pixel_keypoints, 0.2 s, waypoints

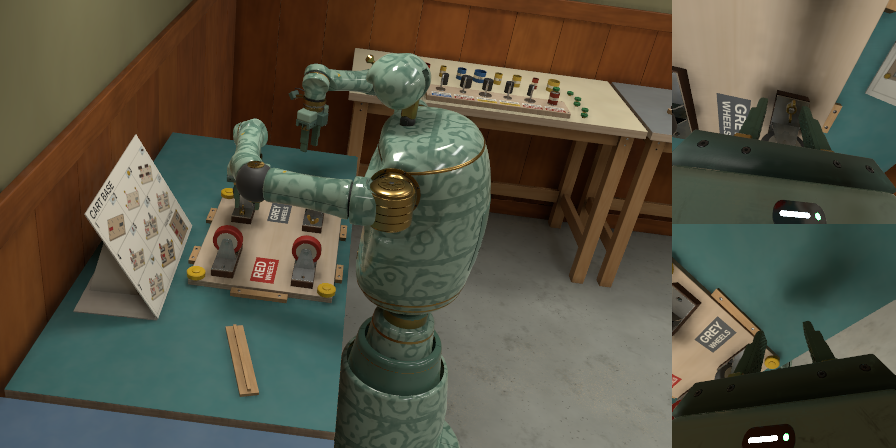R -82 -243 2210, -12 85 50, 49 -39 78, 52. L -247 -56 2008, -10 86 51, -99 -12 0, 45. Base. Camera 1073, 12 -86 -50

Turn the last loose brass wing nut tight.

R477326500 L408413506395467506417472506 B500500500
